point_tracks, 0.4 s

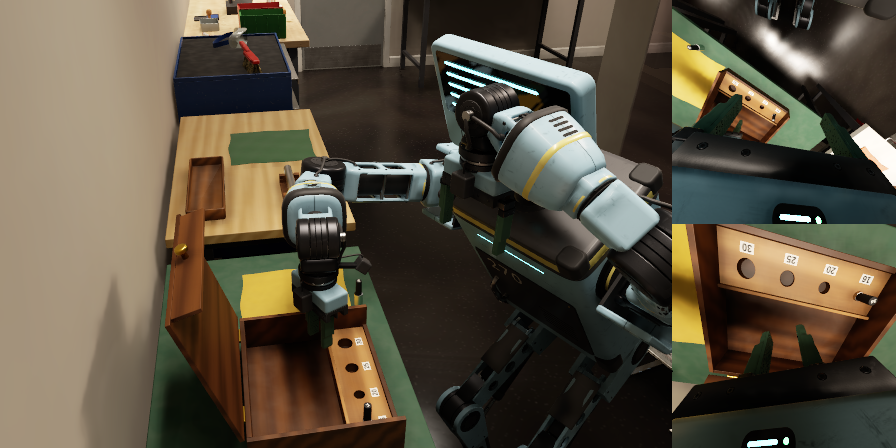R -30 203 1109, 0 86 51, 58 41 -70, 34. L 223 11 993, 0 86 51, 56 42 -71, 110. Base. Camera 871, 0 -86 -51
0: (317.8, 280.1, 1.049)
1: (310.8, 325.4, 1.128)
2: (327.2, 341.3, 1.090)
10: (479.0, 163.2, 0.932)
11: (500.1, 247.2, 0.947)
12: (443.0, 213.4, 1.040)
base: (0.000, 0.000, 0.000)

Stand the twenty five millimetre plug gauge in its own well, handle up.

0: (285.3, 253.1, 1.124)
1: (283.0, 296.5, 1.206)
2: (294.3, 311.6, 1.165)
10: (479.0, 163.1, 0.932)
11: (500.1, 247.1, 0.947)
12: (443.0, 213.3, 1.040)
